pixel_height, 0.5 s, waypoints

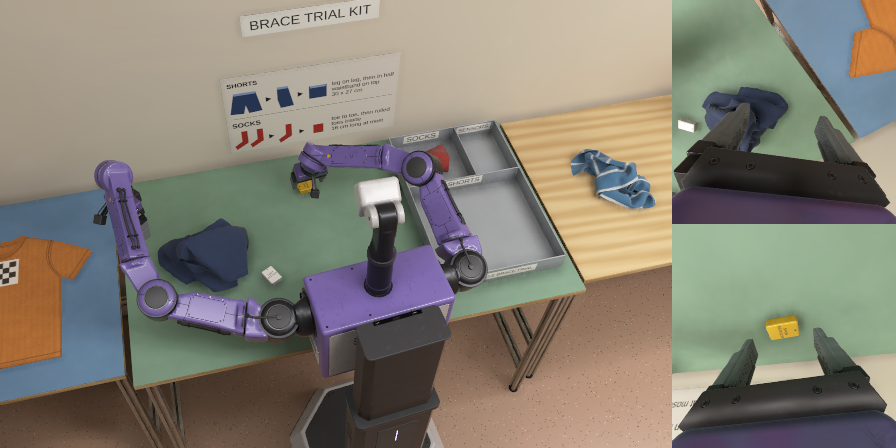R -73 1701 1448, -12 93 36, -94 0 -34, 79. L -541 1548 1151, 0 100 0, -80 0 60, 92. Base. Camera 1770, 1 80 60, 100 -1 0

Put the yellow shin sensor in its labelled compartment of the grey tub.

R306185020499500501497 L131225222 B500500500
